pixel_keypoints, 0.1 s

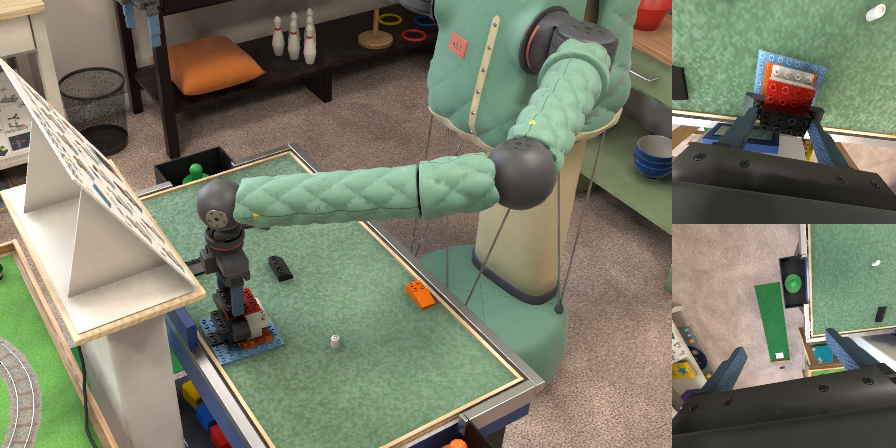R -427 -426 1899, -1 79 61, 60 49 -63, 110. L -196 132 1591, -1 79 61, 43 55 -71, 72. Base. Camera 1198, 1 -79 -61

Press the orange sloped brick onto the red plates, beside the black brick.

R300139500 L390519493403618493386572494 B500500500
